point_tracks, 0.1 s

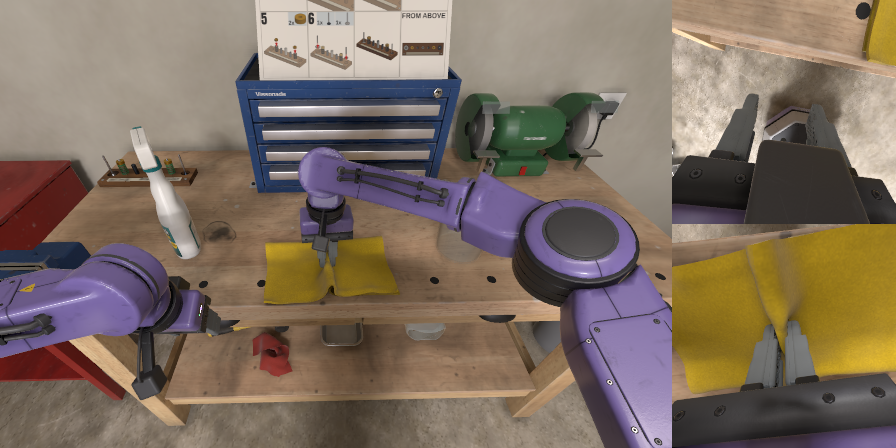R -18 71 645, 0 74 67, -99 7 -9, 10. L -228 165 505, -1 47 88, 100 -1 2, 52. Base. Head 0 42. Camera 1404, 0 -74 -67
0: (325.1, 213.1, 0.565)
1: (333.3, 256.8, 0.647)
2: (318.8, 258.0, 0.644)
10: (157.8, 307.7, 0.399)
11: (216.4, 324.0, 0.506)
12: (171.9, 325.0, 0.504)
base: (0.000, 0.000, 0.000)
head: (-0.001, 0.733)

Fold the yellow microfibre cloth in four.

0: (324.5, 196.6, 0.539)
1: (332.0, 244.5, 0.621)
2: (319.3, 245.5, 0.618)
10: (157.6, 308.2, 0.398)
11: (216.3, 324.3, 0.505)
12: (171.8, 325.2, 0.504)
head: (-0.001, 0.736)
